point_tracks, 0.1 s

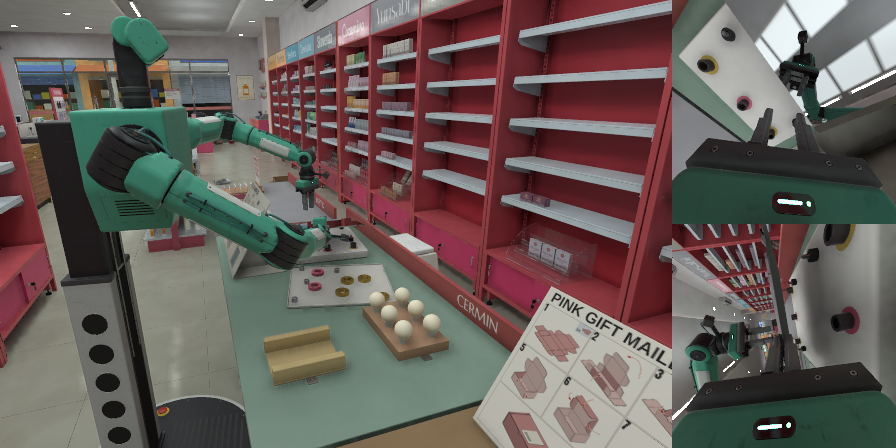R -52 15 1571, 4 -15 99, 5 99 15, 4. L -120 -77 1763, 2 95 30, -54 27 -80, 33. Base. Camera 618, -2 -95 -30
0: (319.1, 232.3, 1.452)
1: (321.4, 223.9, 1.569)
2: (321.8, 229.9, 1.572)
10: (306.3, 178.2, 1.727)
11: (303.9, 206.8, 1.742)
12: (311.0, 204.0, 1.784)
base: (0.000, 0.000, 0.000)

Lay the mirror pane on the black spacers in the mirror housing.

0: (316.3, 231.3, 1.486)
1: (318.8, 223.0, 1.602)
2: (319.1, 227.9, 1.606)
10: (306.2, 178.1, 1.726)
11: (303.8, 206.7, 1.741)
12: (311.0, 203.9, 1.784)
